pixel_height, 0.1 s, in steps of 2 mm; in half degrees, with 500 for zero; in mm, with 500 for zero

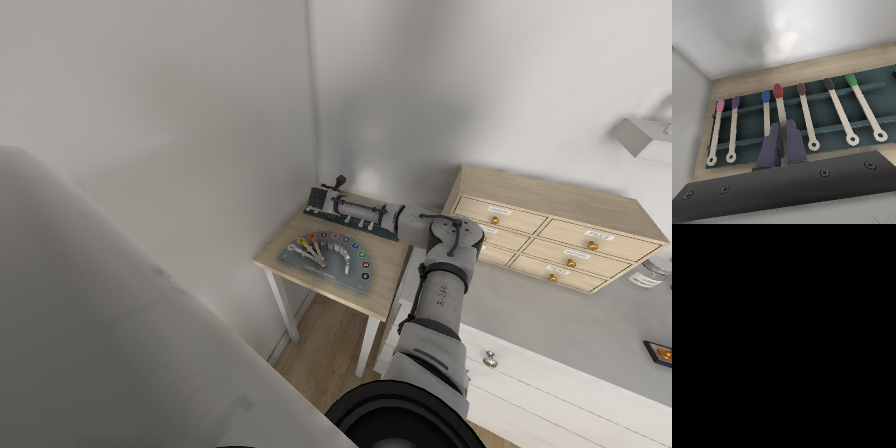R 14 552 664, 27 69 67, 93 0 -37, 9. Camera 1418, 0 70 72, 100 0 0

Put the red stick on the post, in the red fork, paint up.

R335212440500488500491
